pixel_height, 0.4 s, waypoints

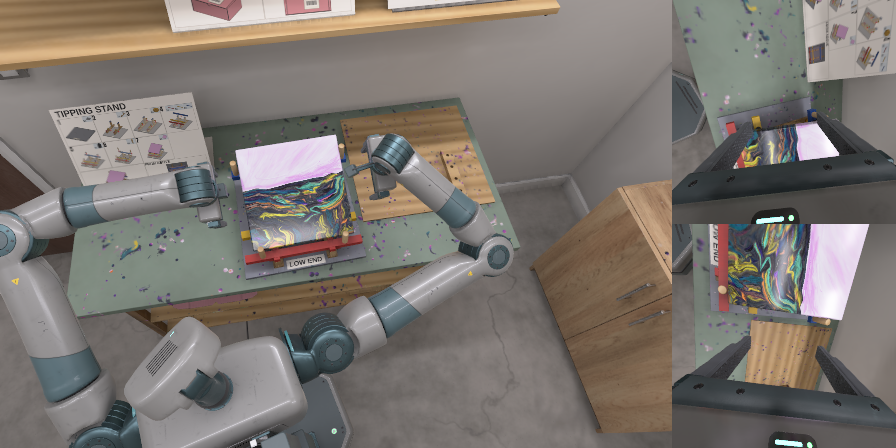R 108 955 656, -9 90 42, -18 -43 88, 120. L -299 956 568, -9 90 42, -20 -43 88, 120. Base. Camera 1228, 1 89 46, 100 -1 0

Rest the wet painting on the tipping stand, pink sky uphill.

done
